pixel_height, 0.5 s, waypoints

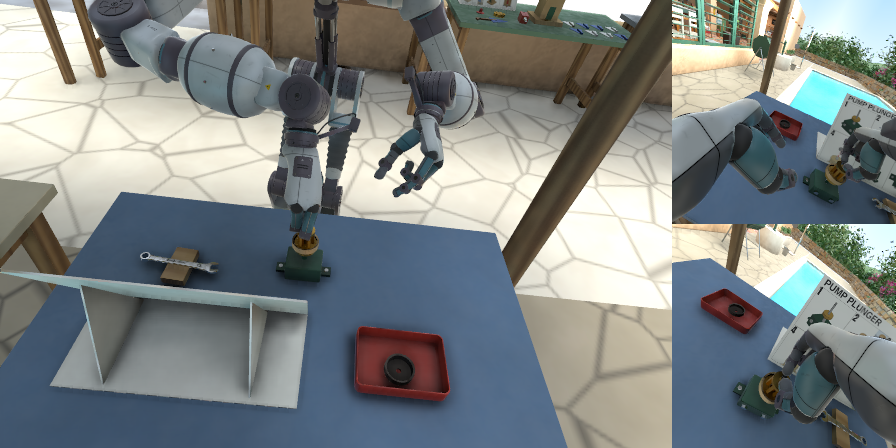R -3 579 576, 1 100 0, -5 0 -100, 0, tips 24 43 133, 27 71 136, 9 56 78. L 175 519 682, -65 64 -40, -52 1 85, 26, tips 22 -26 153, 22 -90 155, 9 -54 92. Camera 716, 7 69 72, 99 -10 0

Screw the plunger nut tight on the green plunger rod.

R305227138499564502501t500499500i500501500m500500501 L391180197500500500501t500500500i500500500m500500499
